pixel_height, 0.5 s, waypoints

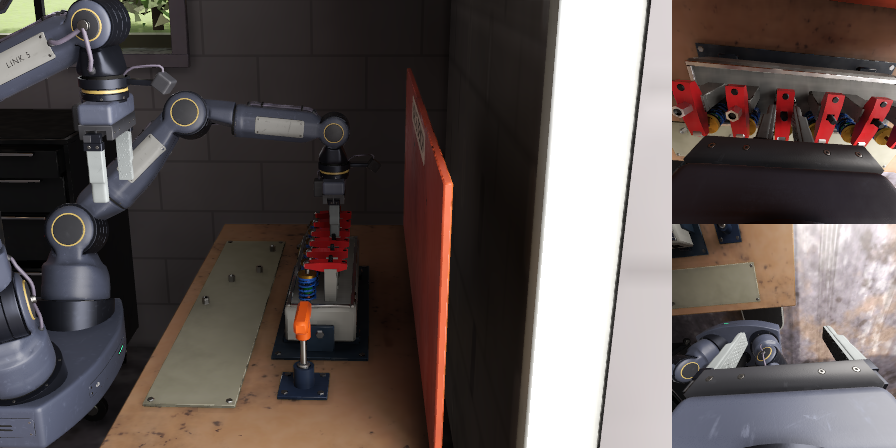R -322 301 1105, 0 100 0, -4 0 -100, 110. L -6 566 1672, 0 100 0, -4 0 -100, 22. Base. Camera 738, 0 32 95, 100 1 0

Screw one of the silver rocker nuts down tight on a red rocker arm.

R113181437500500500500 L334227174500500500515 B500500500
